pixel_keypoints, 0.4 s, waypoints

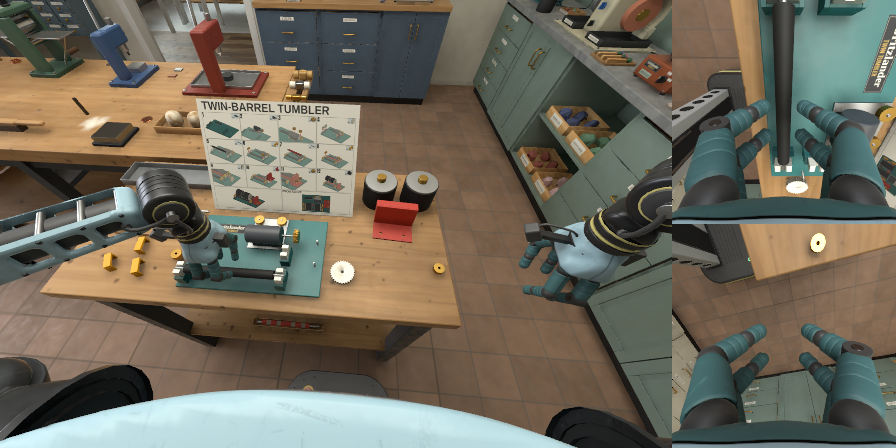R 361 96 432, 0 58 81, 29 -78 56, 35, tips 19 -26 131, 19 26 131, -19 26 131, -19 -26 131. L -251 89 542, 0 58 82, 8 -81 57, 26, tips 18 21 131, 19 -21 131, -19 -21 131, -19 21 131. Base. Camera 582, 0 -58 -81

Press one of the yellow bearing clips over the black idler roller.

R760527500704599504698561497t500500500i500500500m500500500r500500500 L356511490388540496377572489t500500500i500500500m500500500r500500500 B500500500
